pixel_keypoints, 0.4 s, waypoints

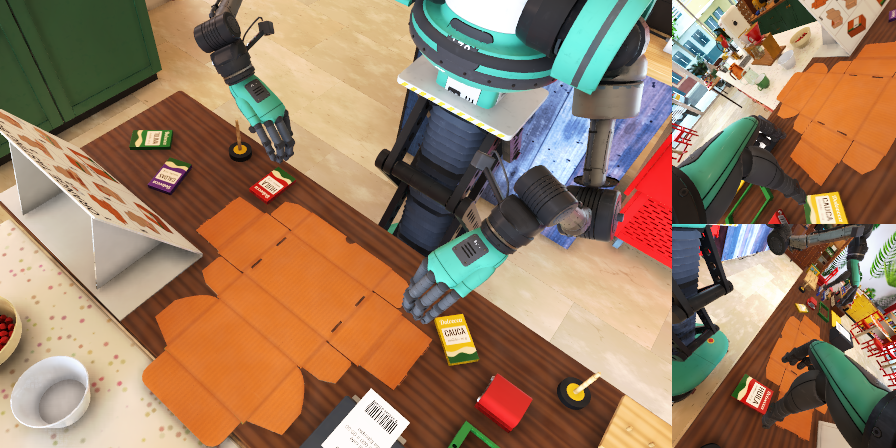R -130 -169 1021, -6 61 79, 76 54 -36, 84, tips 15 -3 125, 21 94 128, 4 98 125, -12 97 122, -28 96 106. L 156 100 793, -7 60 80, 90 -30 31, 84, tips 15 3 125, 21 -94 128, 4 -97 125, -12 -97 122, -28 -96 106. Base. Camera 1750, 6 -60 -80

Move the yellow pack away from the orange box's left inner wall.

R432311515418365512452399515t500496499i500496497m500492500r500493500l500497502 L655567580657617560606629582t500493499i500504497m500508500r500507500l500503502 B500500500
